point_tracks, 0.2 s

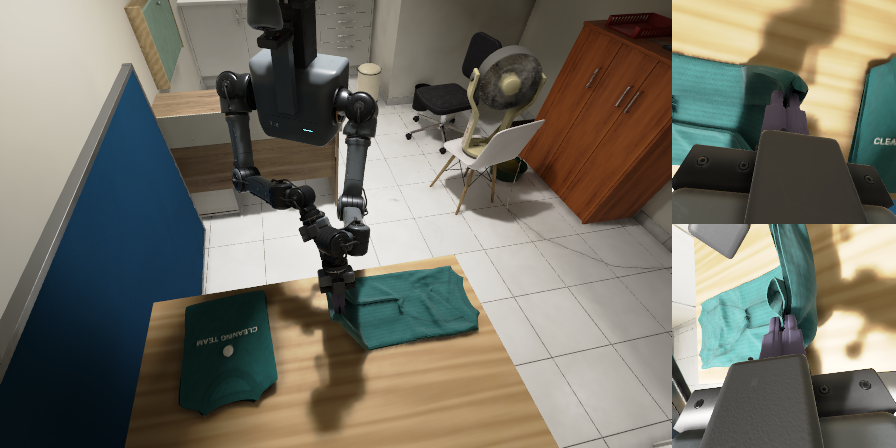R -25 106 1034, 40 91 4, -91 39 17, 4. L 9 239 910, 8 93 37, -98 14 -13, 5. Base. Camera 1838, 1 -67 -75
0: (312.1, 221.8, 1.029)
1: (330.6, 254.7, 1.032)
2: (323.9, 257.5, 1.036)
10: (334.6, 270.5, 0.866)
11: (333.7, 308.4, 0.908)
12: (342.3, 306.9, 0.912)
base: (0.000, 0.000, 0.000)

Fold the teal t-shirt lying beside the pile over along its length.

0: (312.2, 221.8, 1.029)
1: (330.8, 254.6, 1.032)
2: (323.9, 257.5, 1.036)
10: (334.8, 270.5, 0.866)
11: (333.9, 308.4, 0.908)
12: (342.5, 306.9, 0.911)
base: (-0.006, 0.012, 0.000)
